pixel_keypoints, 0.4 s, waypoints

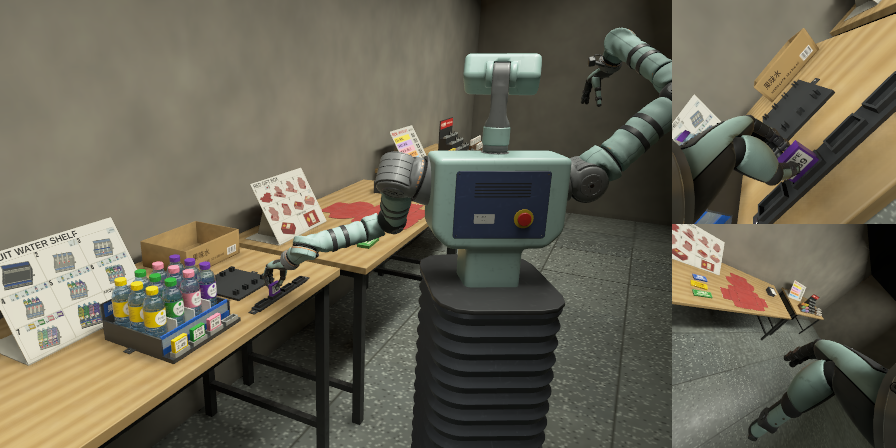R 801 -382 1714, 0 95 30, -2 -30 95, 81, tips 13 -10 103, 18 89 104, 3 90 105. L -200 199 1769, -16 91 38, 86 31 -40, 8, tips 13 -29 104, 18 -49 105, 3 -50 106. Base. Camera 759, 0 -95 -30

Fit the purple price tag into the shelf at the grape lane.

R758258500t500500500 L440519489438572490434569488t501491498i500505498m500503499 B500500500
